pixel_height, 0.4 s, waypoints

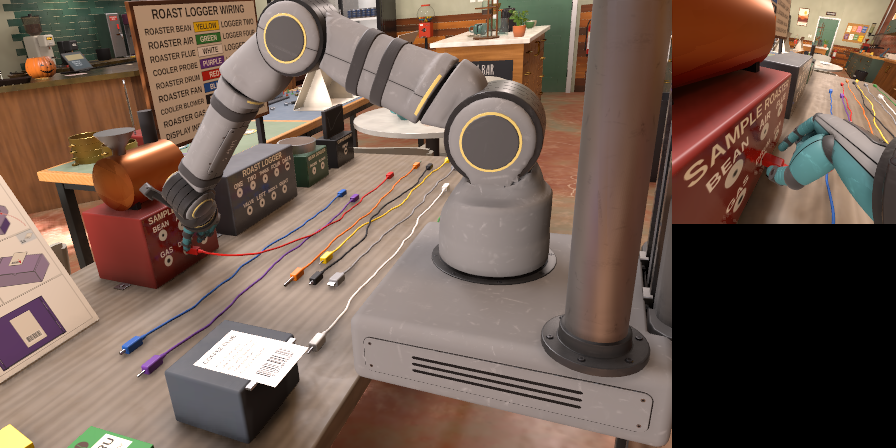R -307 389 929, -52 81 28, 47 0 88, 14, tips 11 21 104, 13 59 105, 5 37 56. Base. Camera 448, -3 37 93, 100 8 0

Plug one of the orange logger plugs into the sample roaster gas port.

R211228087500477500501t501499500i500499501m500499506 B500500500
